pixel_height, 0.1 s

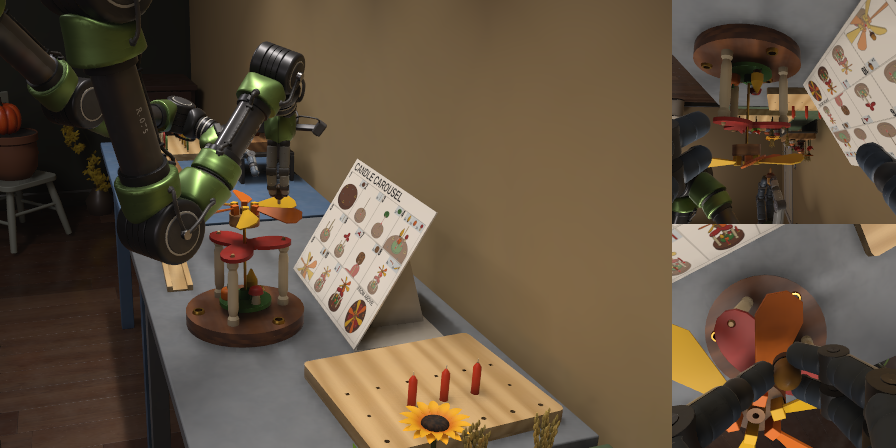R -92 392 1377, 0 100 -5, -2 -5 -100, 7, tips 0 -13 145, 12 10 146, -12 11 147. L -226 463 1716, 38 51 -77, 91 -9 40, 90, tips 0 54 145, 12 -53 146, -12 -53 146. Base. Camera 685, 1 32 95, 100 -3 0

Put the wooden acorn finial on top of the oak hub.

R255181294501486502493t500505498i500497499m500495498 L231174221500500500501t500501500i500500500m500500500 B500500500
